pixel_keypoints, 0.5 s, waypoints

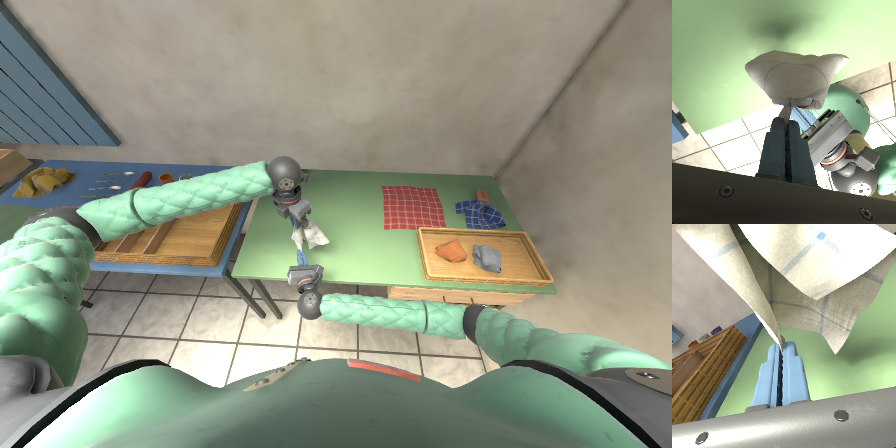R -133 110 843, -27 -69 67, 91 5 42, 2. L -131 -1 736, 0 61 79, 79 49 -38, 2. Base. Head 0 52. Camera 1666, 0 -61 -79

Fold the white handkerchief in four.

R468580484461540494464540488 L452454505460493509456492500 B499500500 E501500
